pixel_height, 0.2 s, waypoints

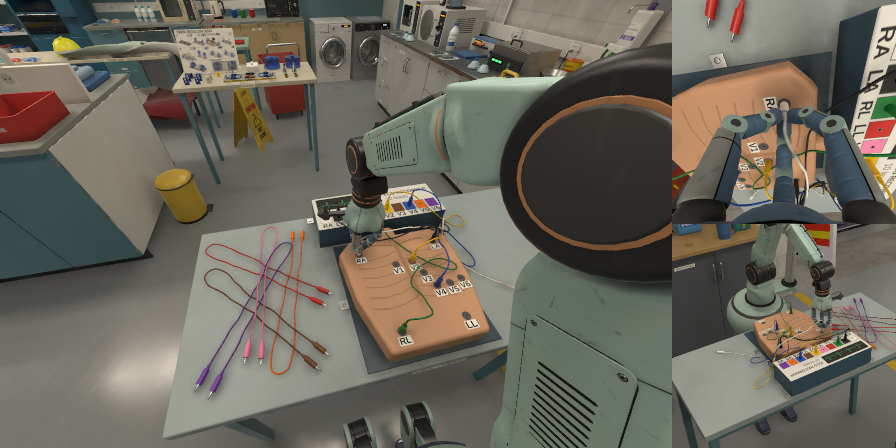R 63 486 400, 0 100 0, 42 0 91, 1, tips 0 -10 146, 9 6 146, -4 2 146. Base. Head -13 46. Camera 587, 0 72 70, 100 0 0

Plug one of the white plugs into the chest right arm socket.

R359248086499500500499t500505498i493495497m506497497 B500500500 E500500
